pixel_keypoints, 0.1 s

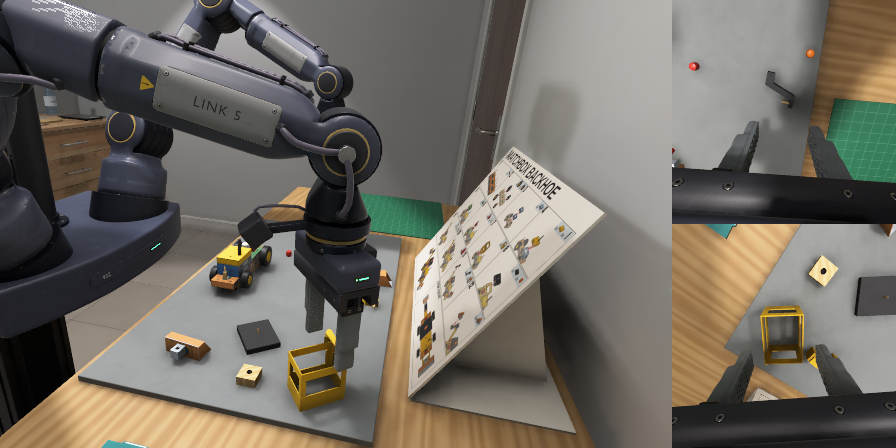R -9 133 465, -7 93 35, -47 -34 81, 64. L -19 -88 920, -6 94 35, 20 -33 92, 51. Base. Camera 369, 7 -94 -35

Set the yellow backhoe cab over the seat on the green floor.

R497547511507719510476656510 L494362500 B500500500
